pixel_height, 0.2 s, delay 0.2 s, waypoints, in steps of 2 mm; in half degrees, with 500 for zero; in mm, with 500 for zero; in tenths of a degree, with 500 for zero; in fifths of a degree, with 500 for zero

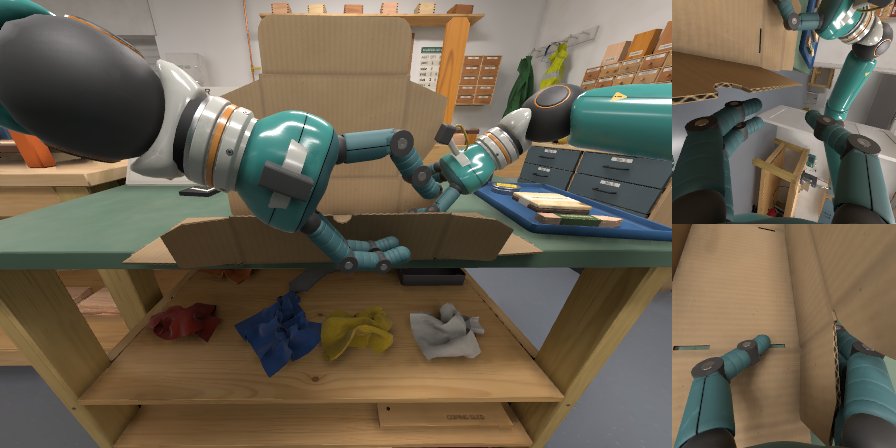R 120 139 380, -74 65 17, 0 -25 97, 40, tips 0 -24 143, 12 35 147, -12 31 147. L 66 81 195, 89 41 18, 40 -91 9, 47, tips 0 33 146, 12 -32 147, -12 -31 147. Base. Head 0 24. Camera 1011, 0 41 91, 100 0 0

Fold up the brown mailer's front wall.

R400215429500500499497t500497502i500495499m500495499 L394201468498514512501t500500500i500500500m500500500 B500500500 E500499
